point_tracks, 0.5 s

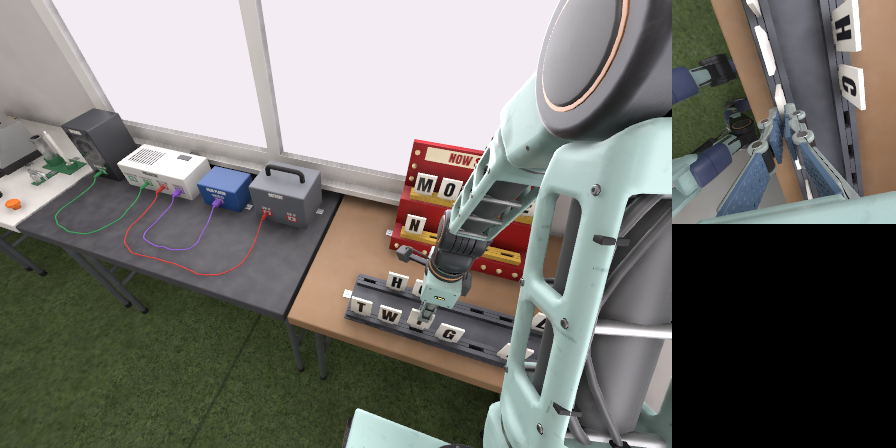R 203 203 685, 1 67 74, 32 -70 64, 5. Base. Camera 752, 0 -68 -74
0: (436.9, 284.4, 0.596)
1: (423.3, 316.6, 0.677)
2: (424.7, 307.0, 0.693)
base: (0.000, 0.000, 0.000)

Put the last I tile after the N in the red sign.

0: (452.2, 233.1, 0.576)
1: (436.3, 271.8, 0.658)
2: (437.2, 264.6, 0.671)
